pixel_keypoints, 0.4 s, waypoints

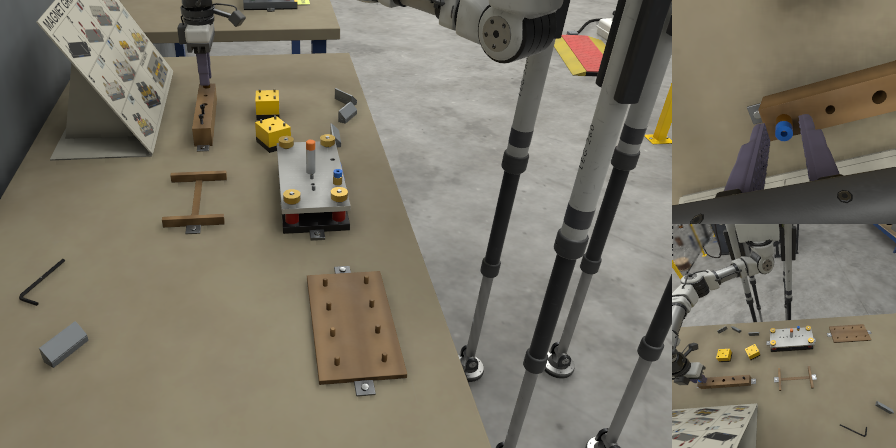R -287 -325 1378, -1 82 58, 7 58 -81, 29. Base. Camera 608, 2 -81 -58

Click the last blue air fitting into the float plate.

R364204504371282496369288513 B500500500
